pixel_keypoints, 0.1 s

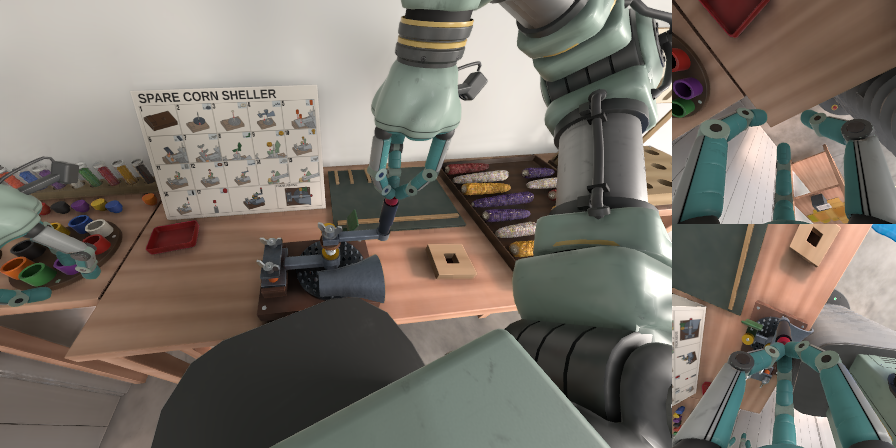R 83 -53 319, -1 68 74, 0 74 -68, 0, tips 0 -6 147, 7 4 147, -6 4 148. L -387 70 320, -1 68 74, 99 -8 8, 45, tips 0 30 146, 27 -15 147, -26 -16 146. Base. Head -22 47. Camera 430, 0 -68 -73

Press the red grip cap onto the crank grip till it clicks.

R578301504554430515557451487t500488500i508504499m491504499 L136482506256567505204574504t500500500i500500500m500500500 B500500500
